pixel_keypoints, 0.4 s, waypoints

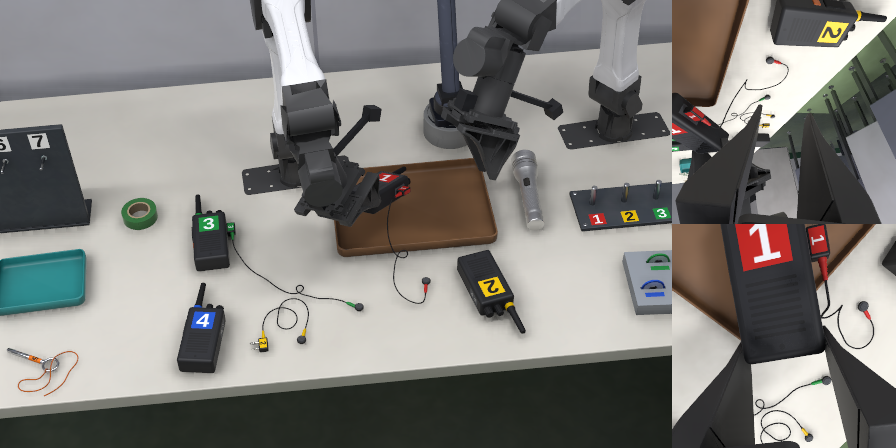R 42 -45 1834, 34 59 73, 82 19 -54, 58. L 245 -88 1784, -30 90 31, 32 40 -86, 34. Camera 1406, -5 -70 -72

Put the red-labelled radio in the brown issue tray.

R504410530519446532545475534 L688313497669428501654408498
